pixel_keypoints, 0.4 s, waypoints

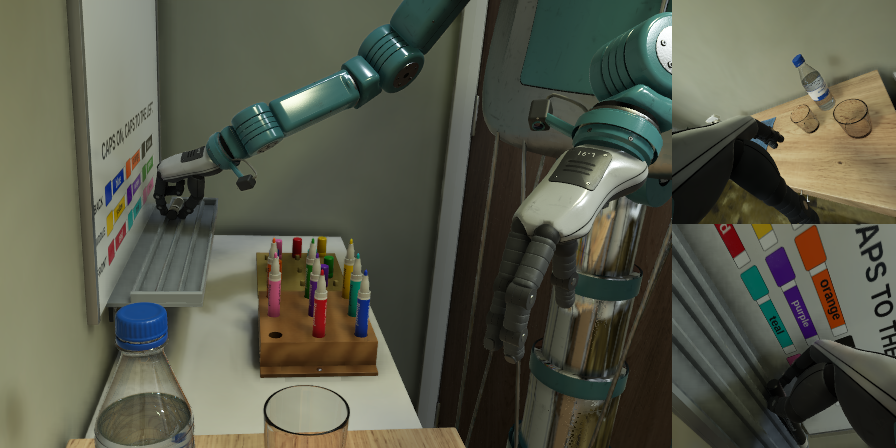R -288 -24 1106, -31 75 59, -95 -23 -21, 7, tips 15 31 124, 16 60 126, 6 45 63. L 161 73 502, -6 95 30, 66 -19 72, 96, tips 15 12 123, 21 -106 124, 4 -106 125. Base. Camera 466, 6 -95 -30

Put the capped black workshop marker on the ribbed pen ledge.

R349393503346480501329473500t500496500i499504500m500500501 L723415500 B500500500
